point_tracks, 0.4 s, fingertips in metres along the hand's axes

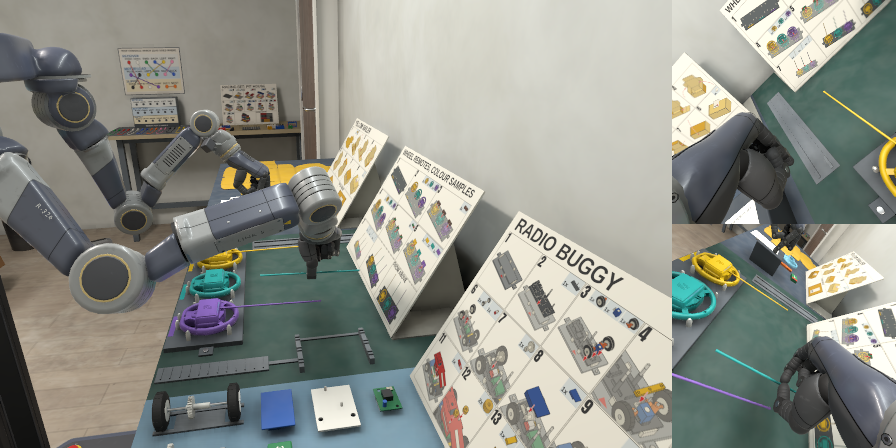R -45 98 881, 1 91 42, 0 -42 91, 0, tips 17 38 106, 19 52 108, 7 45 63, -10 43 56, -22 42 51. L -212 -56 1209, 2 94 34, -100 2 -1, 0, tips 21 -44 80, 18 -47 124, 6 -43 75, -10 -40 66, -22 -39 60. Base. Camera 473, -2 -94 -34
0: (309.5, 216.9, 0.831)
1: (311.2, 276.6, 0.872)
2: (311.7, 271.2, 0.891)
3 thumb: (0.017, 0.038, 0.106)
4 index: (0.019, 0.052, 0.108)
5 middle: (0.007, 0.045, 0.063)
6 ring: (-0.010, 0.043, 0.056)
7 little: (-0.022, 0.042, 0.051)
10: (251.2, 156.7, 1.168)
11: (251.0, 201.8, 1.209)
12: (258.6, 201.7, 1.209)
13 thumb: (0.021, -0.044, 0.080)
14 index: (0.018, -0.047, 0.124)
15 middle: (0.006, -0.043, 0.075)
16 ring: (-0.010, -0.040, 0.066)
17 little: (-0.022, -0.039, 0.060)
base: (0.000, 0.000, 0.000)

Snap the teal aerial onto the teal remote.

0: (294.5, 216.1, 0.911)
1: (296.8, 270.8, 0.952)
2: (296.8, 265.9, 0.971)
3 thumb: (0.018, 0.047, 0.101)
4 index: (0.021, 0.043, 0.102)
5 middle: (0.007, 0.044, 0.063)
7 little: (-0.022, 0.042, 0.050)
10: (236.7, 168.8, 1.083)
11: (237.1, 216.6, 1.126)
12: (244.9, 217.0, 1.122)
14 index: (0.017, -0.048, 0.124)
